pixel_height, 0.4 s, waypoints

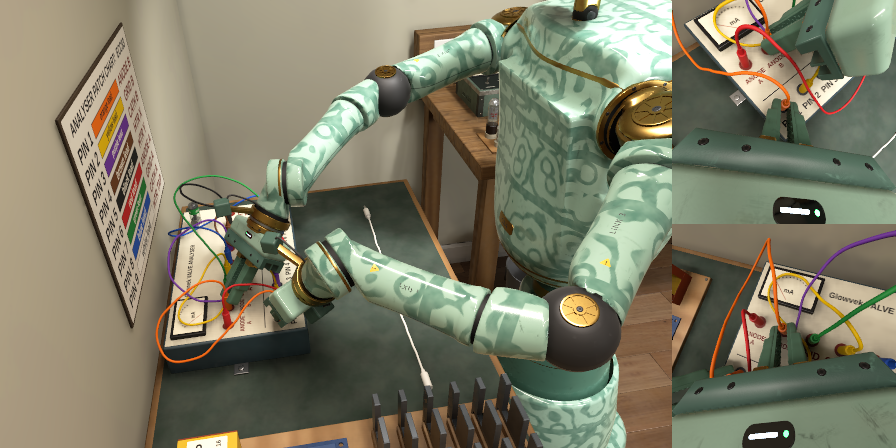R -209 614 705, -50 77 -39, -63 -1 78, 10. L -120 615 663, -47 77 43, 69 1 73, 10. Base. Camera 699, -3 56 82, 100 6 0

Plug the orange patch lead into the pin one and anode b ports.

R231295082503500497490 L281310081500501497490 B500500500
